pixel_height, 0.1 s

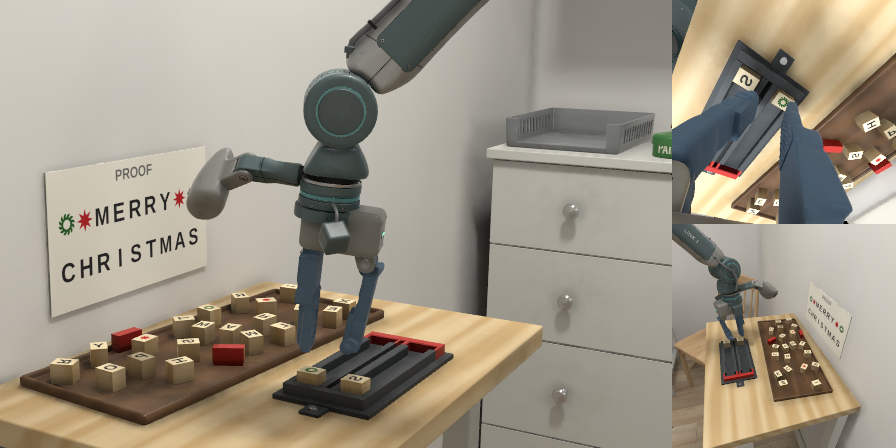R -19 330 1013, -10 99 3, -98 -10 17, 30. Camera 394, 0 20 98, 100 -1 0

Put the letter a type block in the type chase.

R285328064499460498500
